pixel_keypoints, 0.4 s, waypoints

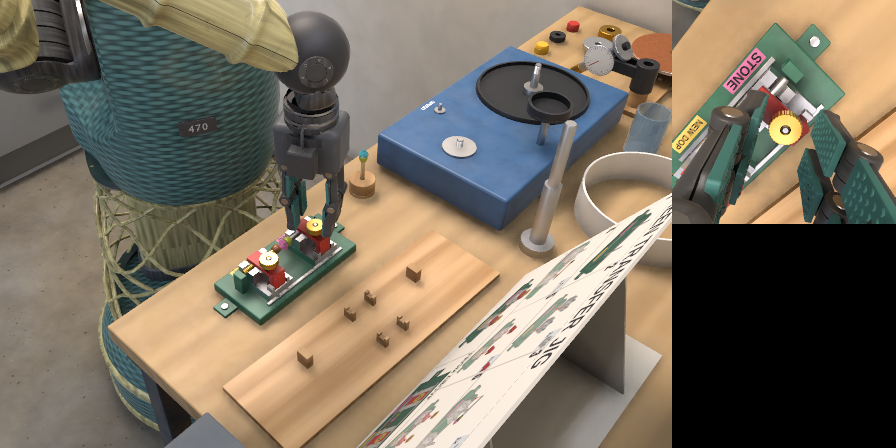R -28 -17 906, 0 73 69, 96 19 -19, 34. Camera 697, 1 -73 -68

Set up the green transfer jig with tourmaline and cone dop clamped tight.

R463262436436382445497398439
